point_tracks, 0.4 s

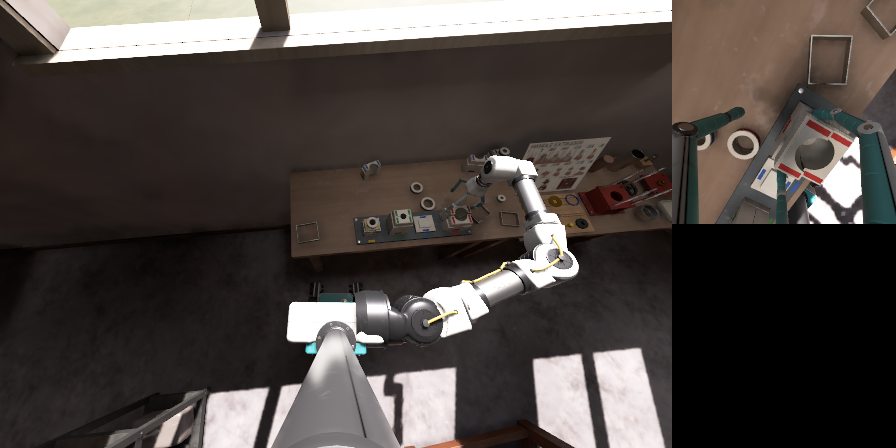R 570 -93 1056, 1 35 94, 10 93 -35, 114, tips 0 -74 199, 53 25 201, -52 25 201. Base. Camera 1061, -1 -36 -93
0: (470.2, 190.9, 0.943)
1: (452.0, 190.8, 1.079)
2: (460.2, 216.4, 1.032)
3: (0.000, -0.074, 0.199)
4: (0.053, 0.025, 0.201)
5: (-0.052, 0.025, 0.201)
base: (0.000, 0.000, 0.000)

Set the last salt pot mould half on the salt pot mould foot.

0: (469.2, 192.4, 0.950)
1: (451.7, 193.6, 1.083)
2: (458.9, 216.2, 1.041)
4: (0.032, 0.021, 0.200)
5: (-0.032, 0.021, 0.200)
